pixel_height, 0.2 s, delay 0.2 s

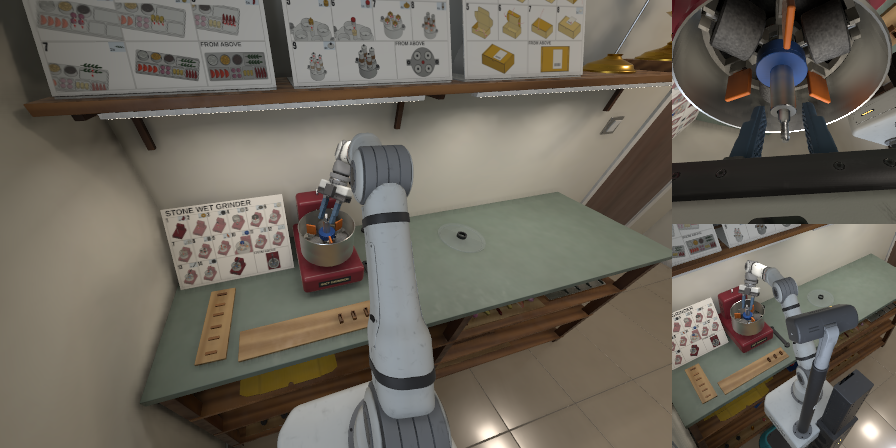R -32 478 626, -31 85 -43, 81 0 -59, 36. Base. Camera 731, 0 63 78, 100 0 0

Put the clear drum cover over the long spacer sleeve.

R336202307505500496519 B500500500
